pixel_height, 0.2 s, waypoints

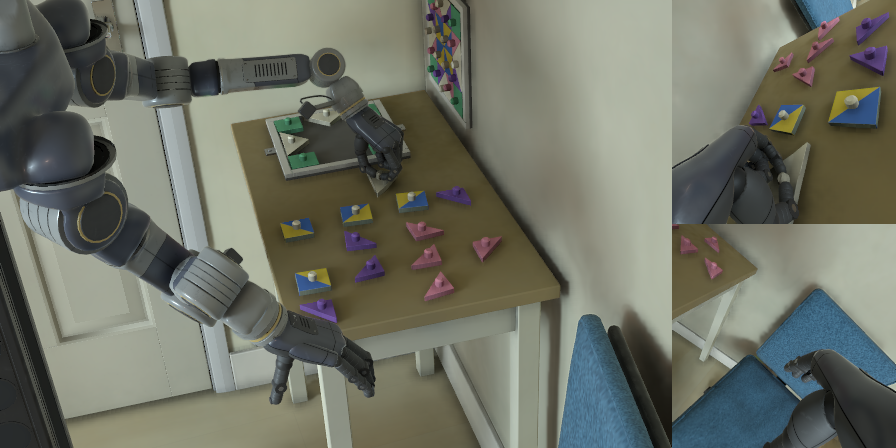R -103 909 1029, 0 100 0, 98 0 21, 96, tips 15 -12 123, 21 106 124, 4 106 125, -13 107 122, -28 104 102. L -3 994 1703, 3 100 -3, -79 4 61, 3, tips 17 -33 106, 18 -57 107, 6 -44 70, -10 -40 62, -21 -40 56. Base. Camera 1001, -5 54 84, 100 9 0

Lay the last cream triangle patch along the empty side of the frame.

R319386092500500500500 L380178008500500500497t500498499i500502499m500500499r500499499l500500499 B500500500
